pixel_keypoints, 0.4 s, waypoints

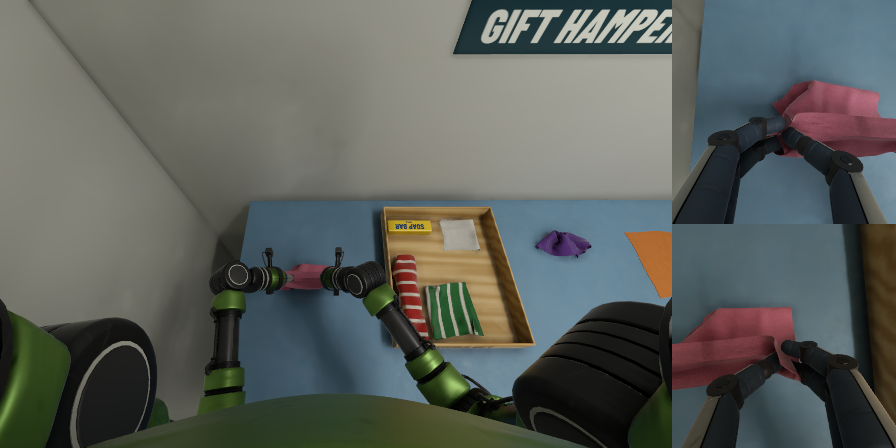R 2 169 891, 1 17 99, 100 0 -1, 0, tips 0 -5 143, 12 6 145, -12 5 144. L -180 171 891, 1 17 99, 100 -1 -1, 0, tips 0 6 143, 12 -7 145, -12 -7 145. Base. Head 0 60. Camera 990, 0 -50 -87

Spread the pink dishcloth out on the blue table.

R499597504497594503503594503t500507497i500494497m500495498 L434598504t500495498i500503499m500503499 B500500500 E500500
